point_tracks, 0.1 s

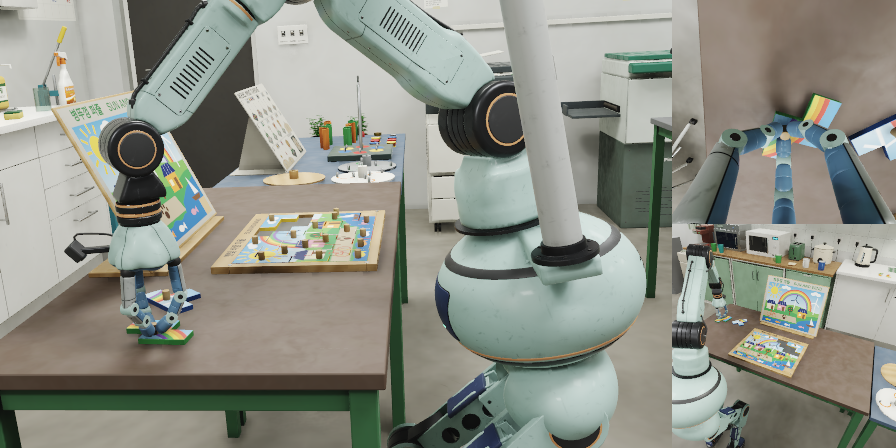R -257 140 1003, 5 96 26, 38 -26 89, 6, tips 0 -10 146, 10 6 147, -9 5 146. Base. Camera 402, -6 -97 -26
0: (141.8, 241.0, 0.972)
1: (146.3, 326.3, 0.992)
2: (157.6, 319.2, 1.015)
3: (0.000, -0.010, 0.146)
4: (0.010, 0.006, 0.147)
5: (-0.009, 0.005, 0.146)
base: (0.000, 0.000, 0.000)

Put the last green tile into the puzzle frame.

0: (141.2, 236.7, 0.971)
1: (147.1, 321.5, 0.993)
2: (155.8, 316.1, 1.011)
3: (0.000, 0.001, 0.141)
4: (-0.005, -0.003, 0.138)
5: (0.005, -0.002, 0.138)
